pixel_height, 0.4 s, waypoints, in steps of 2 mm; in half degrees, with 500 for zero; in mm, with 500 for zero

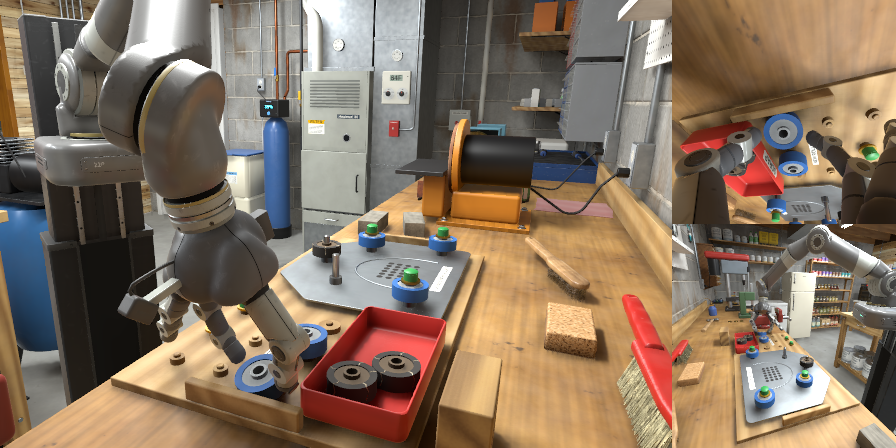R -82 275 462, 21 95 22, -76 1 65, 60, tips 0 -42 176, 30 125 157, 0 41 178, -30 125 157. Camera 1234, 0 26 97, 100 -1 0

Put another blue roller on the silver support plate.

R256367474500499500490t500505500i500500500m500495500r500500500
